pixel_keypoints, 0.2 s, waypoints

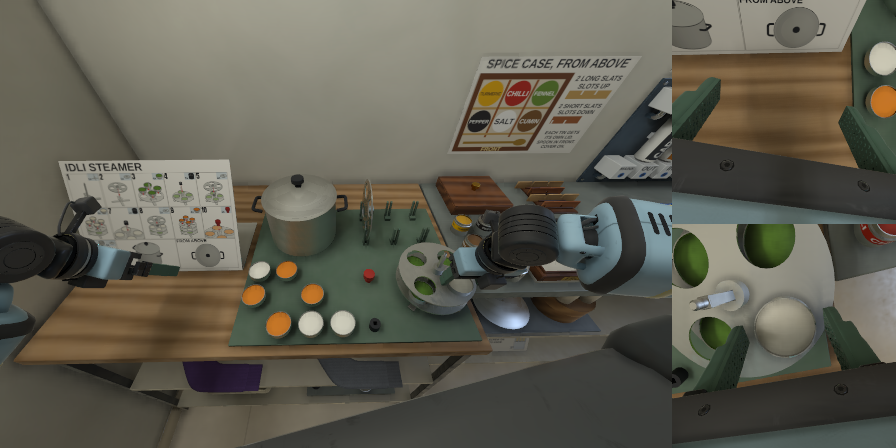R 283 125 536, -1 52 86, 100 0 1, 70. L -390 85 496, 12 26 96, 97 16 -17, 110. Base. Head -12 45. Camera 573, 0 -71 -71

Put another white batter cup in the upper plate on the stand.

R655538453603573462645573461 L246549498 B500500500
